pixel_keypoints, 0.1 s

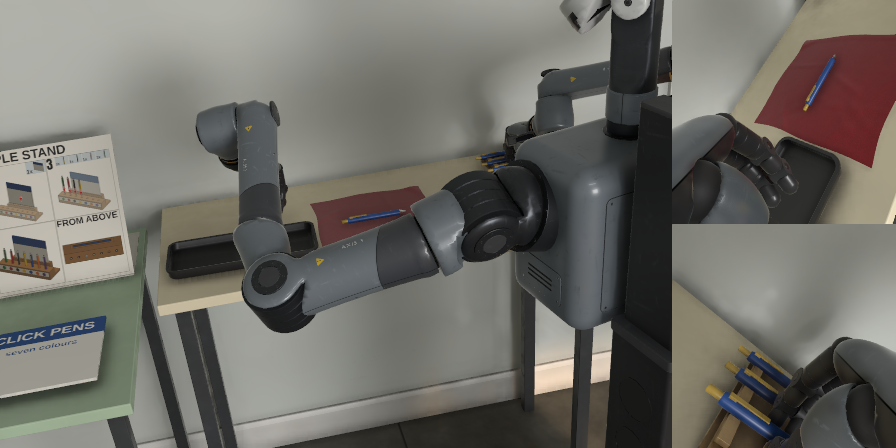R 409 -138 1832, 4 73 68, -23 -66 72, 8, tips 16 36 124, 25 60 125, 6 60 125, -13 40 60. L -124 -25 1504, 7 91 41, -37 41 -83, 30, tips 17 -23 124, 26 -70 125, 6 -70 125, -13 -40 66. Base. Camera 1622, -11 -87 -48

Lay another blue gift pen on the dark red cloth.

R683334495679402497675394494t502512496i500494498m500495498r500501498 L426388500426488498440470502t500500500i500500500m500500500r500500499
